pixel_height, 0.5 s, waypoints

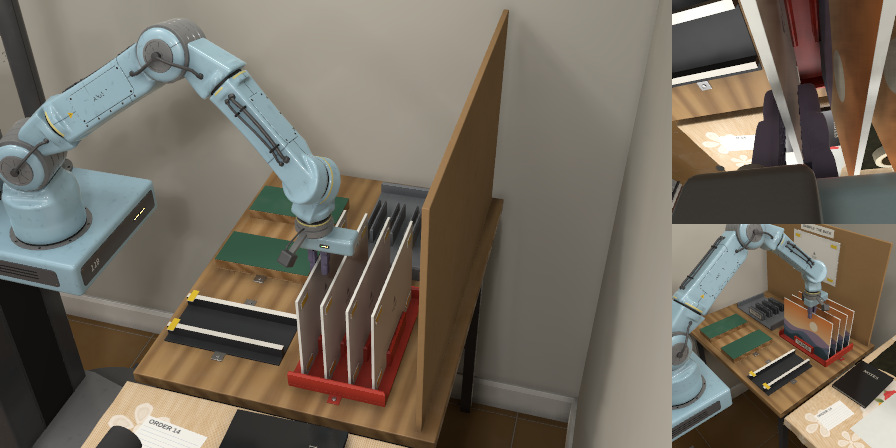R -71 984 1185, 0 100 0, 95 0 -31, 10. Base. Camera 1181, -2 60 80, 100 4 0

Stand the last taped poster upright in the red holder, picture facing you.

R312253227500500500500 B500500500
